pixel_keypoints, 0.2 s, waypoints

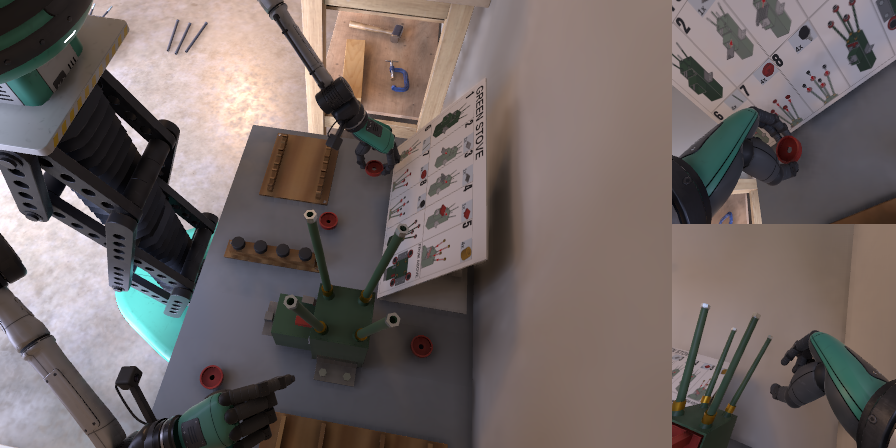R -77 215 578, 84 -24 49, 39 -38 -84, 20, tips 15 23 124, 15 71 125, 7 43 74, -10 40 66, -21 39 60. L 95 -140 1040, -1 49 87, -98 -17 8, 36, tips 15 -20 124, 25 -72 125, 6 -71 125, -10 -41 58, -21 -40 52. Base. Camera 883, 2 -49 -87

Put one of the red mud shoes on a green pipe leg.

R354797500438736503447733496t500500500i500500500m500500500r500500500l500500500 L545354441532407446550411445t502477494i498511497m500511496r500499499l500500500 B500500500
